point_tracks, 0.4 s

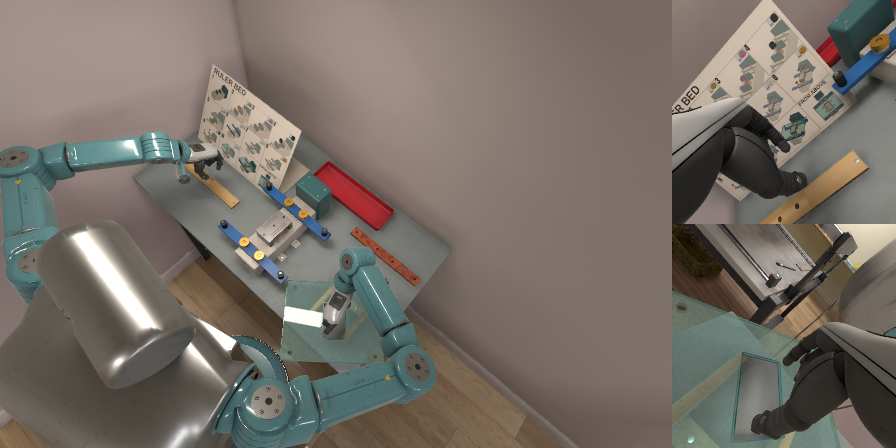R -3 261 1038, -7 44 89, -52 75 -41, 48, tips 15 3 125, 15 90 126, 6 43 74. L -377 -160 1131, -7 44 89, -66 65 -37, 18, tips 15 -23 125, 15 -70 126, 6 -43 74. Base. Camera 1120, 7 -44 -90
0: (337.0, 306.2, 0.931)
1: (340.2, 306.3, 1.052)
2: (327.3, 327.1, 1.024)
3: (0.015, 0.003, 0.125)
4: (0.015, 0.090, 0.126)
5: (0.006, 0.043, 0.074)
10: (201.2, 145.6, 1.024)
11: (206.1, 174.1, 1.124)
12: (216.0, 166.6, 1.138)
13: (0.015, -0.023, 0.125)
14: (0.015, -0.070, 0.126)
15: (0.006, -0.043, 0.074)
base: (0.000, 0.000, 0.000)

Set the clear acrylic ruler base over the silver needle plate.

0: (336.4, 308.4, 0.953)
1: (339.5, 308.4, 1.074)
2: (326.9, 328.7, 1.046)
5: (0.006, 0.044, 0.073)
10: (201.2, 145.6, 1.024)
11: (206.1, 174.1, 1.124)
12: (216.1, 166.6, 1.138)
13: (0.016, -0.023, 0.125)
14: (0.015, -0.070, 0.125)
15: (0.006, -0.043, 0.073)
